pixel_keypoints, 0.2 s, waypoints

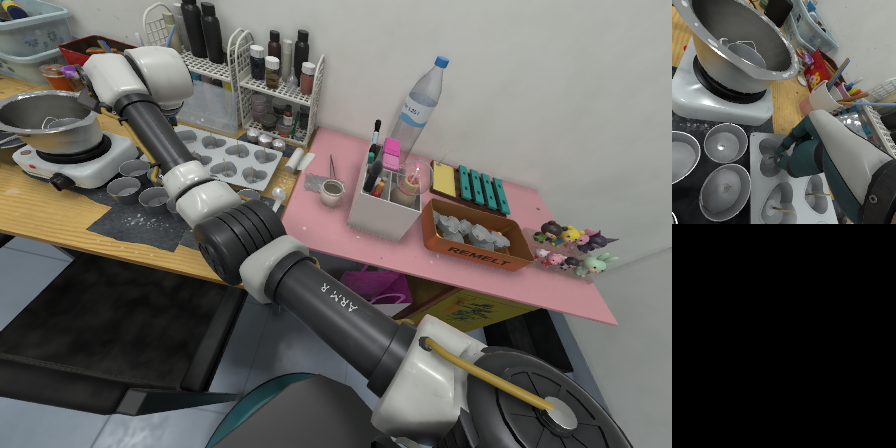R -414 -190 538, -22 56 80, -75 -62 23, 0, tips 15 38 125, 17 52 125, 6 43 70, -9 40 63, -21 39 57. Base. Head -38 36. Camera 429, 22 -59 -78

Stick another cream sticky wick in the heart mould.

R304304499t500502499i500497499m500500500r500500500l500500500 B500500500
